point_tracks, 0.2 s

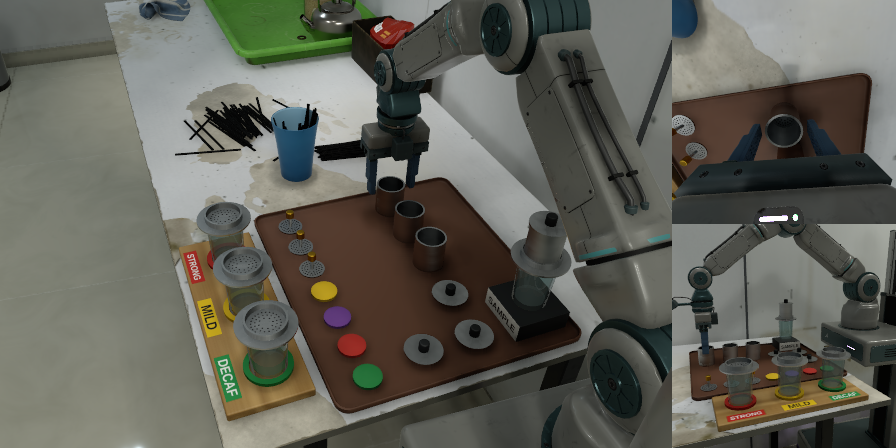R 101 -75 1181, -2 78 62, 96 -17 24, 65. Camera 743, 2 -78 -63
0: (395.1, 125.0, 1.106)
1: (368.1, 185.8, 1.171)
2: (411.5, 178.8, 1.191)

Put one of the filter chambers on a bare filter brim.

0: (394.7, 129.1, 1.111)
1: (367.9, 189.4, 1.176)
2: (411.1, 182.4, 1.196)
